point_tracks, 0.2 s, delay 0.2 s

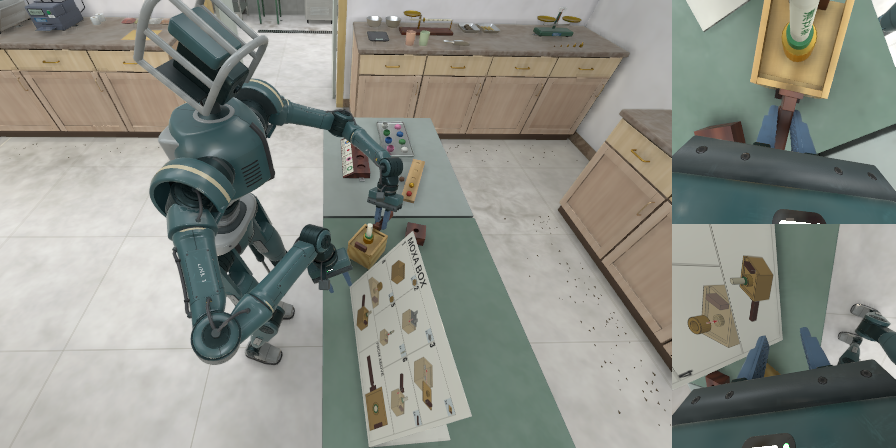R 10 174 906, 29 67 69, -93 36 4, 44. L 157 2 1112, -10 89 45, -80 -34 49, 18. Base. Camera 894, 2 -67 -74
0: (325.6, 259.1, 0.823)
1: (349.1, 279.8, 0.904)
2: (328.2, 287.7, 0.907)
10: (385.5, 191.7, 1.058)
11: (375.1, 221.7, 1.121)
12: (384.5, 225.3, 1.103)
base: (0.000, 0.000, 0.000)

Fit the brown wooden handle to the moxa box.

0: (325.7, 259.1, 0.823)
1: (349.2, 279.8, 0.904)
2: (328.2, 287.8, 0.907)
10: (389.7, 194.6, 1.054)
11: (376.1, 222.7, 1.121)
12: (383.6, 226.5, 1.109)
